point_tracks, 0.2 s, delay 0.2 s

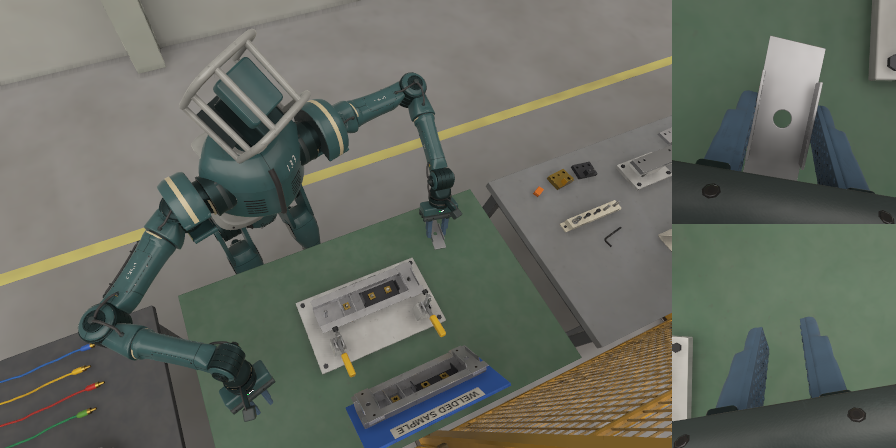R -178 434 952, 23 72 66, -79 53 -31, 25. L 334 28 1315, 8 78 62, -98 18 -10, 39. Base. Camera 2067, 3 -46 -89
0: (242.3, 380.5, 0.873)
1: (269.1, 396.8, 0.959)
2: (253.3, 409.5, 0.945)
10: (438.1, 202.2, 1.241)
11: (426.6, 233.1, 1.312)
12: (443.6, 229.9, 1.318)
base: (0.000, 0.000, 0.000)

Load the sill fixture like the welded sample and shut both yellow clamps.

0: (242.4, 380.5, 0.873)
1: (269.2, 396.8, 0.959)
2: (253.4, 409.5, 0.945)
10: (415.2, 206.4, 1.189)
11: (406.7, 238.3, 1.260)
12: (421.3, 234.9, 1.266)
